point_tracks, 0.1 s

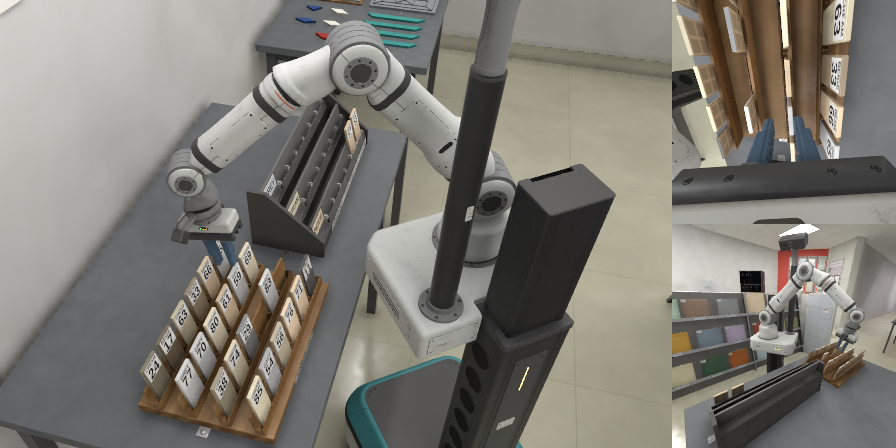R -229 71 1272, 19 74 65, -95 -2 31, 22. Base. Camera 1113, 1 -72 -69
0: (205.2, 214.1, 1.194)
1: (233.4, 257.9, 1.265)
2: (215.1, 257.1, 1.278)
base: (0.000, 0.000, 0.000)

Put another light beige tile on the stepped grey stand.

0: (198.2, 234.4, 1.182)
1: (226.9, 277.6, 1.253)
2: (208.5, 276.6, 1.266)
